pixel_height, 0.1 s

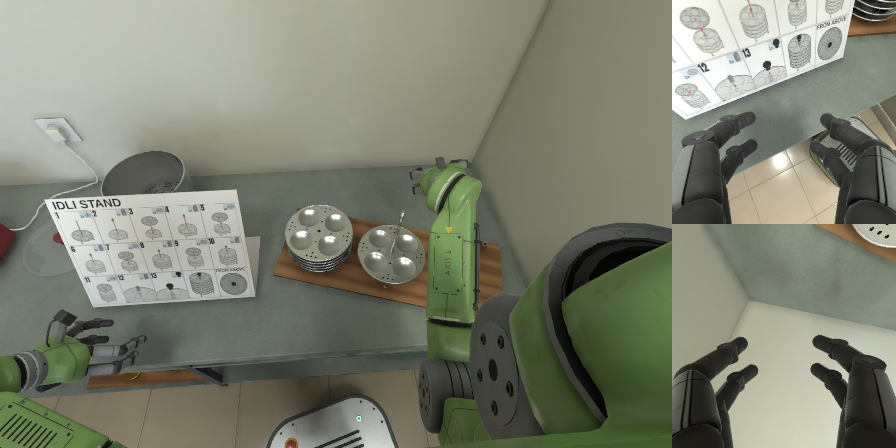R 248 563 539, 19 60 77, -95 31 0, 72, tips 18 -48 147, 18 40 147, -18 40 147, -18 -40 147. L -451 675 177, 24 82 51, 92 -3 -38, 72, tips 18 48 147, 18 -40 147, -18 -40 147, -18 40 147. Base. Camera 806, 0 82 57, 100 0 0

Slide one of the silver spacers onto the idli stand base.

R439187214482496507483t500509500i500492500m500492500r500508500 L118338131500500500481t500491500i500512500m500512500r500488500 B500500500
